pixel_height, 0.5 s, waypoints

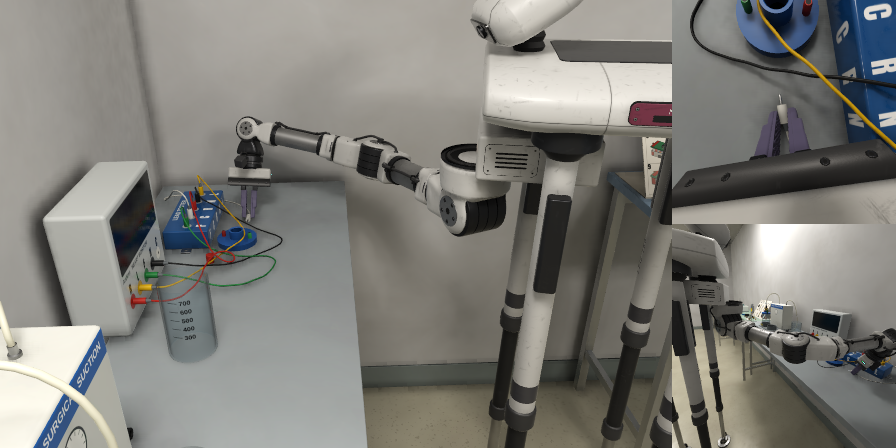R -252 671 1405, -6 91 -42, -99 -9 -6, 11. Base. Camera 688, -1 45 89, 100 2 0

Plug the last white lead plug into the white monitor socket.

R229143215497557506489
